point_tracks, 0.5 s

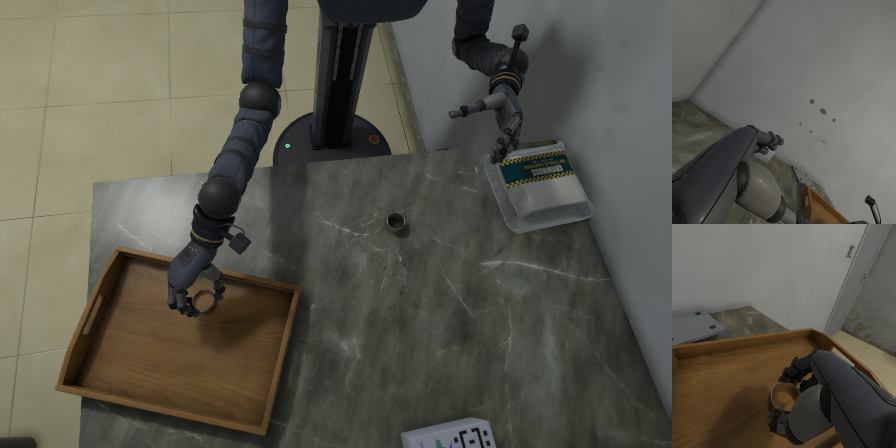R -254 153 795, 12 73 68, -79 48 -37, 38, tips 15 22 124, 21 74 125, 4 76 125, -13 70 122, -28 72 109. L 270 -179 783, -84 51 -18, -53 -70 47, 96, tips 15 12 123, 21 -106 124, 4 -106 125, -13 -107 122, -28 -104 102. Camera 899, 9 -36 -93
0: (182.4, 260.5, 0.714)
1: (218.7, 293.0, 0.806)
2: (191.6, 309.4, 0.784)
3: (0.015, 0.022, 0.124)
4: (0.021, 0.074, 0.125)
5: (0.004, 0.076, 0.125)
6: (-0.013, 0.070, 0.122)
7: (-0.028, 0.072, 0.109)
10: (521.5, 101.8, 0.805)
11: (454.5, 113.1, 0.810)
12: (496.4, 148.7, 0.755)
13: (0.015, 0.012, 0.123)
14: (0.021, -0.106, 0.124)
15: (0.004, -0.106, 0.125)
16: (-0.013, -0.107, 0.122)
17: (-0.028, -0.104, 0.102)

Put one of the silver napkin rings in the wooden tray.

0: (178.2, 303.8, 0.734)
1: (211.3, 332.9, 0.822)
2: (191.7, 346.2, 0.805)
3: (0.015, 0.036, 0.121)
4: (0.021, 0.068, 0.124)
5: (0.004, 0.070, 0.124)
6: (-0.013, 0.069, 0.122)
10: (521.6, 101.8, 0.805)
11: (454.5, 113.1, 0.810)
12: (496.5, 148.6, 0.755)
